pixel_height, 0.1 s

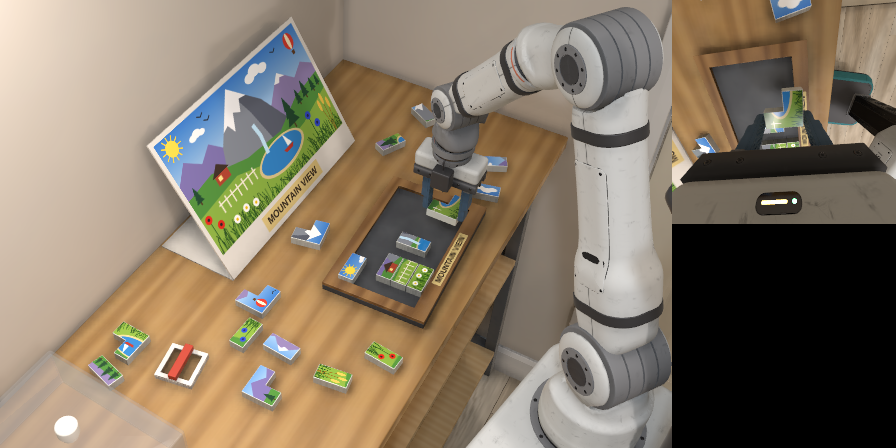R 186 1044 1028, 0 100 0, 87 0 -49, 55. Base. Camera 1136, 0 73 69, 100 0 0

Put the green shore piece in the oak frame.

R432225085499497500495 B500500500
